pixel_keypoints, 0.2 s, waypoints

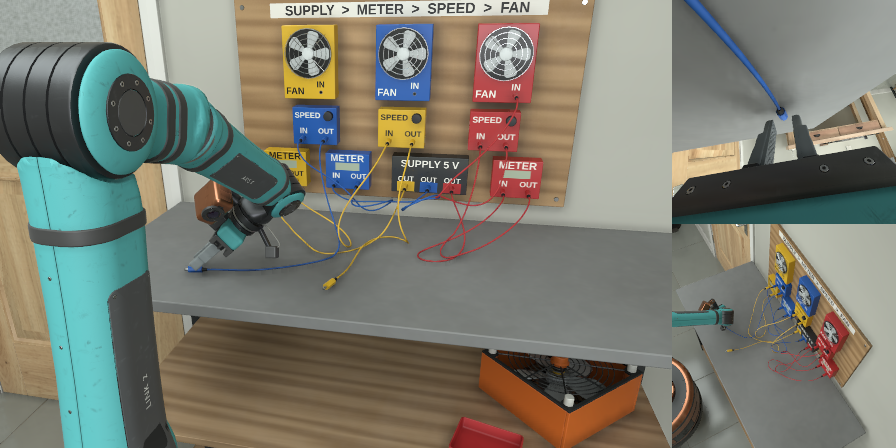R -277 72 1092, -74 61 27, -3 37 -93, 24. Camera 499, -2 -93 -37

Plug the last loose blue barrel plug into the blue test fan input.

R404507504
